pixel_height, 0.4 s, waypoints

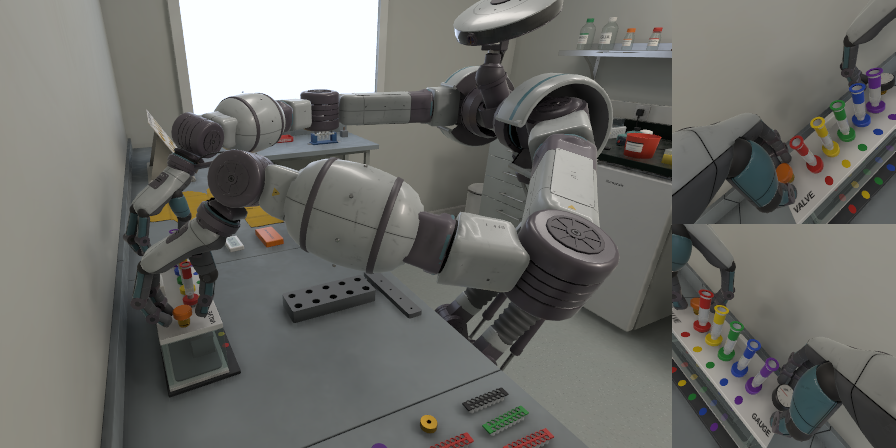R -367 396 778, -1 100 1, -71 0 -71, 44, tips 21 25 153, 34 90 154, 9 90 154. L -250 397 553, -1 100 0, 97 1 26, 34, tips 22 -31 154, 34 -85 155, 9 -85 154. Base. Camera 544, 0 40 92, 100 -1 0

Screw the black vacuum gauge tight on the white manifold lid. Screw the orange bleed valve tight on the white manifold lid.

R164245149499444498501t500499500i500500500m500500500 L182307148499443500499t500501500i500500500m500500500 B500500500
